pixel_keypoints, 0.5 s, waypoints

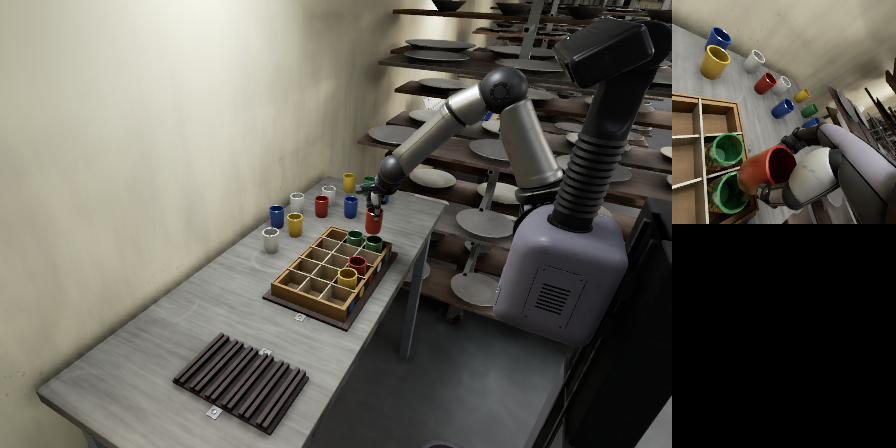R 110 -31 1142, -3 86 51, -14 -51 85, 42, tips 13 11 104, 20 65 105, 5 66 106, -8 36 47. Base. Camera 696, 4 -86 -50

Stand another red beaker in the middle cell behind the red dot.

R502451421503518430497505420t501512498i499495500m500493499r500500500 B500500500
